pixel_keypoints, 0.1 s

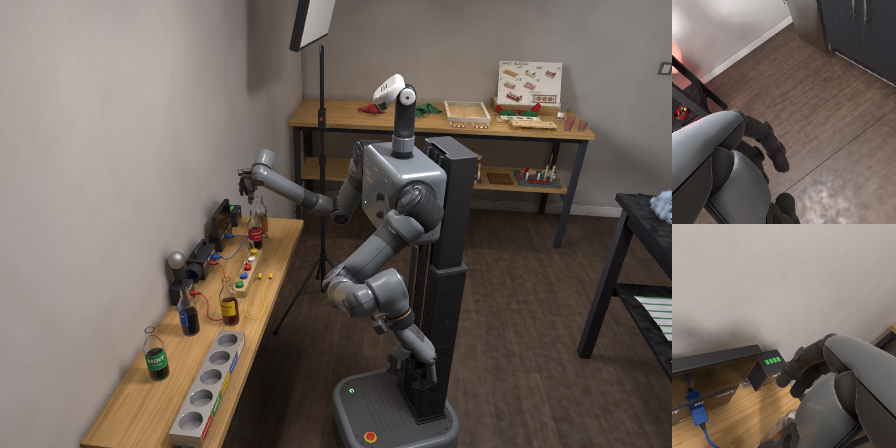R -350 -110 1971, -15 87 48, -46 -49 74, 56, tips 17 11 123, 27 83 124, 6 83 125, -13 40 67. L 155 346 1095, -25 89 38, -95 -31 10, 10, tips 17 -28 108, 26 -65 109, 6 -44 75, -13 -41 67. Base. Camera 1084, 1 -87 -49

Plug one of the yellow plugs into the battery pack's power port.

R417409522421455525413445518t500500500i500500500m500500500r500500500 L587668500562730500577737499t500500500i500500500m500500500r500500500 B500500500
